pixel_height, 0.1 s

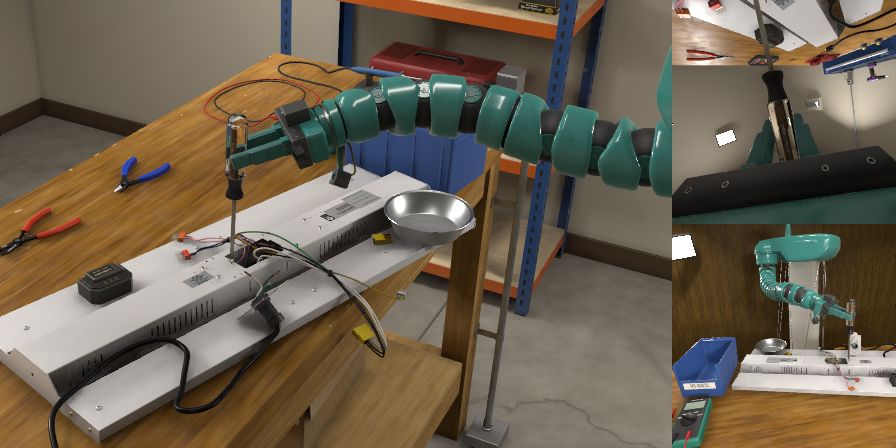R -119 580 1221, -93 25 -27, 28 2 -96, 25. Camera 808, 2 49 87, 100 -3 0

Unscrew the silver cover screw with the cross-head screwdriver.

R240158222503491501475
